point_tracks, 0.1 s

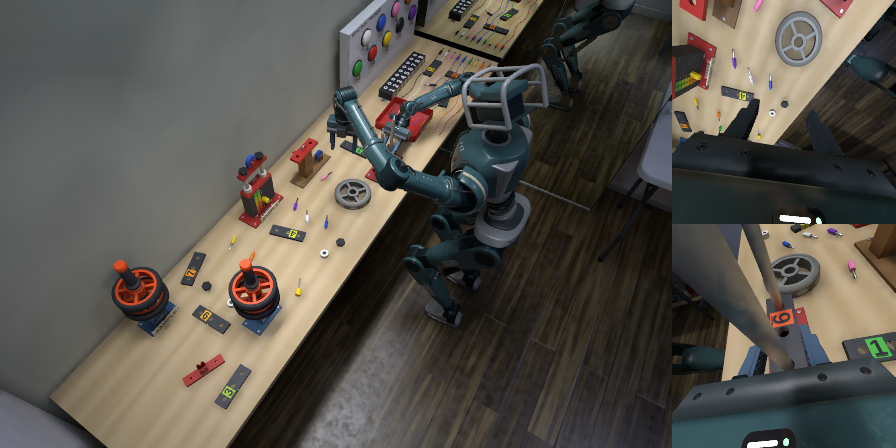R 219 -308 1993, -44 90 2, -84 -43 33, 44. L 26 -271 1645, -2 66 75, 97 21 -16, 66. Base. Camera 1521, -1 -59 -81
0: (398.5, 126.1, 1.990)
1: (392.6, 154.0, 1.982)
2: (379.5, 148.5, 2.003)
10: (343.6, 118.7, 1.555)
11: (354.2, 148.9, 1.639)
12: (330.8, 144.5, 1.652)
base: (0.000, 0.000, 0.000)

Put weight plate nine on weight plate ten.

0: (398.4, 128.7, 2.002)
1: (391.4, 155.9, 1.995)
2: (380.4, 151.2, 2.013)
10: (343.7, 118.7, 1.555)
11: (354.3, 148.9, 1.639)
12: (330.8, 144.5, 1.652)
